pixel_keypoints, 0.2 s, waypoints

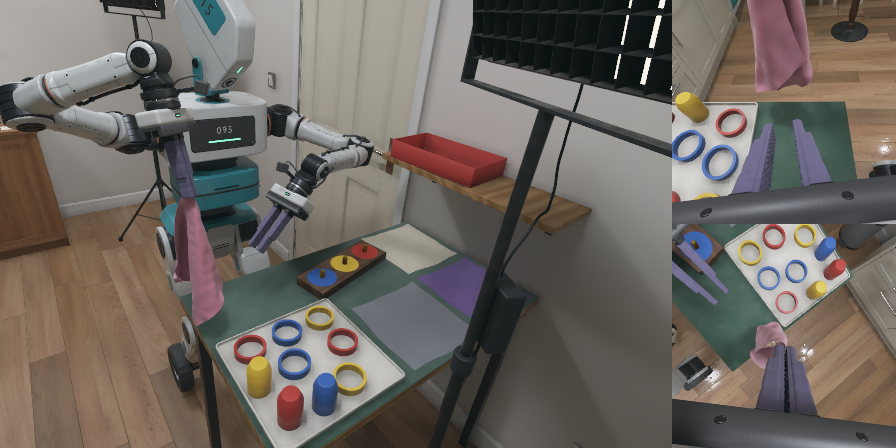R -307 -67 796, 16 94 31, -15 33 -93, 2. L -202 55 994, -56 81 -17, -73 -38 57, 24. Base. Camera 723, 8 -87 -48

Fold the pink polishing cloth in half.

R337364502354450496350453504 L449475500417525500427535500 B500500500
